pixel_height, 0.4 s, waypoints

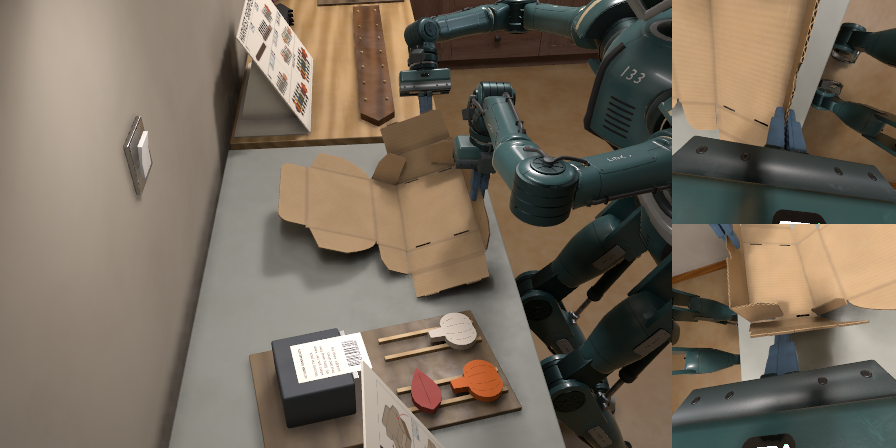R 162 814 1367, 1 73 -69, -100 1 0, 0. L 237 832 1128, -6 100 1, 100 6 1, 3. Base. Camera 927, -3 62 78, 100 5 0

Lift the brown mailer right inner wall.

R425136121514501501501 L476192095500502500498 B500500500
